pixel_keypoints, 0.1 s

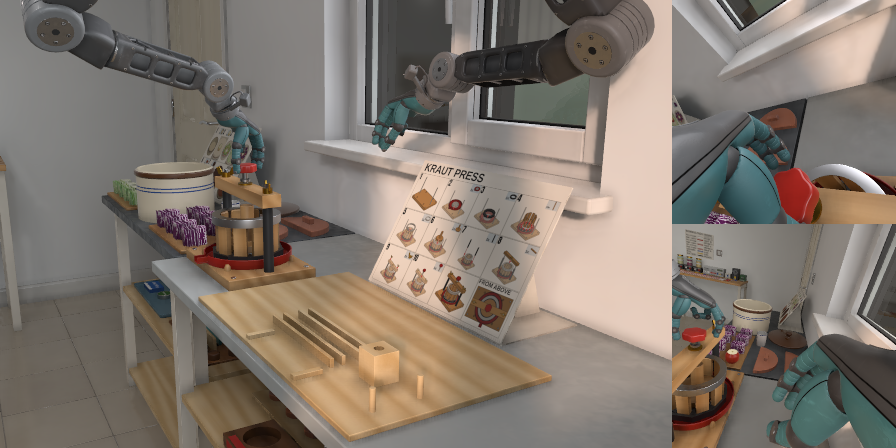R 100 -176 1448, -45 86 25, -28 -40 87, 20, tips 15 29 124, 23 64 125, 6 64 126, -10 40 66. L -209 -137 1576, -1 97 23, -43 20 -88, 72, tips 20 1 124, 24 -86 125, 6 -86 125, -10 -41 66. Base. Camera 466, 0 -97 -22

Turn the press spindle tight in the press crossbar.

R571302500t500500500i500499500m500500500r500500500 L408336495399416497418410493t495492500i500501500m500500500r500500499 B500500500
